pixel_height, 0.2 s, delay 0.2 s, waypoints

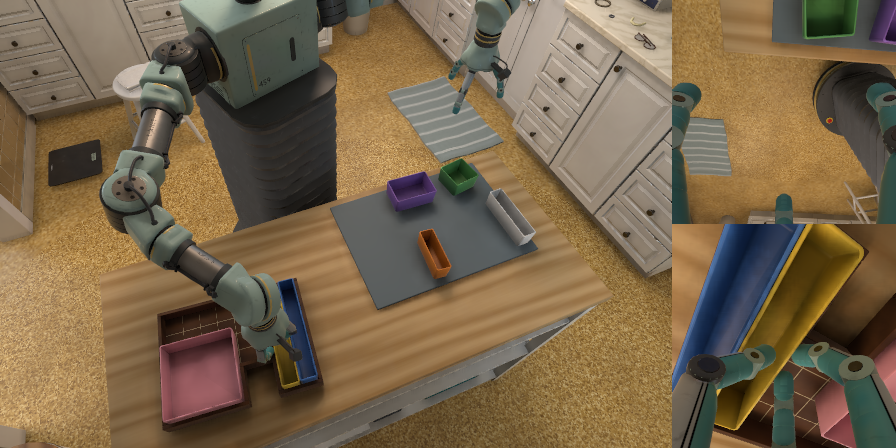R -147 887 281, -1 100 0, -96 0 -29, 17, tips 0 -17 147, 14 8 147, -15 8 146. L 359 721 913, 0 100 0, -57 0 -82, 142, tips 0 82 147, 71 -41 147, -71 -41 147. Base. Camera 945, -1 83 56, 100 1 0

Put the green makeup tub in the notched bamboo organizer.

R269331095500501500501t500500499i500500500m500500500 L468091224500500500500 B500500500
